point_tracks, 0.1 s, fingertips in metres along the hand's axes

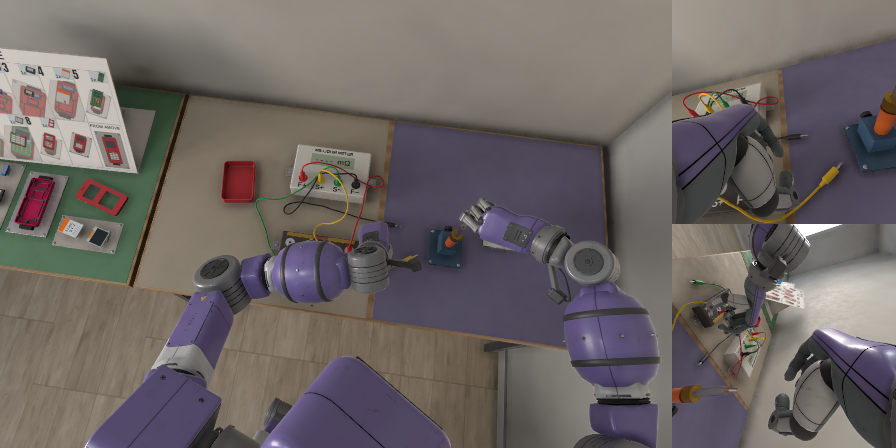R 282 -20 866, -6 -40 92, -97 -20 -14, 10, tips 18 29 106, 17 65 108, 6 43 74, -10 40 66. L 114 61 1014, 28 39 88, 12 89 -44, 10, tips 18 -29 107, 18 -65 108, 7 -43 74, -10 -40 66. Base. Camera 1068, 1 -33 -94
0: (506.5, 239.4, 0.756)
1: (488.5, 214.2, 0.868)
2: (474.2, 211.1, 0.864)
3 thumb: (0.018, 0.029, 0.106)
4 index: (0.017, 0.065, 0.108)
5 middle: (0.006, 0.043, 0.074)
6 ring: (-0.010, 0.040, 0.066)
10: (374.9, 229.7, 0.909)
11: (386.8, 256.1, 1.008)
12: (384.6, 243.7, 1.021)
13 thumb: (0.018, -0.029, 0.107)
14 index: (0.018, -0.065, 0.108)
15 middle: (0.007, -0.043, 0.074)
16 ring: (-0.010, -0.040, 0.066)
base: (0.000, 0.000, 0.000)

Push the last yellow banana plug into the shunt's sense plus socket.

0: (506.6, 239.4, 0.756)
1: (488.5, 214.2, 0.868)
2: (474.2, 211.1, 0.864)
5 middle: (0.006, 0.043, 0.073)
6 ring: (-0.010, 0.041, 0.065)
10: (377.5, 238.7, 0.913)
11: (392.1, 258.9, 1.015)
12: (388.1, 246.7, 1.027)
13 thumb: (0.018, -0.028, 0.107)
14 index: (0.017, -0.065, 0.108)
